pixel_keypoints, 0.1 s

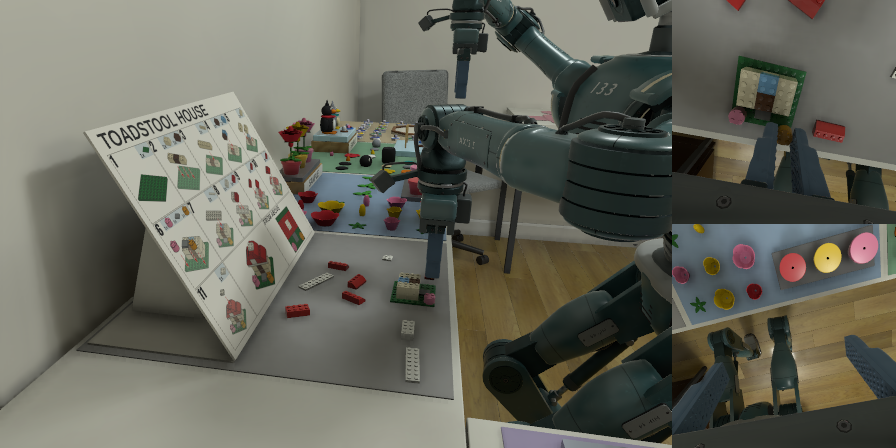R 265 -286 1088, -1 94 35, 20 -34 92, 110. L 146 64 768, -2 94 35, 21 -34 92, 14. Base. Camera 363, 1 -94 -35

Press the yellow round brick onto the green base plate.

L602460506595568497595577514 B500500500
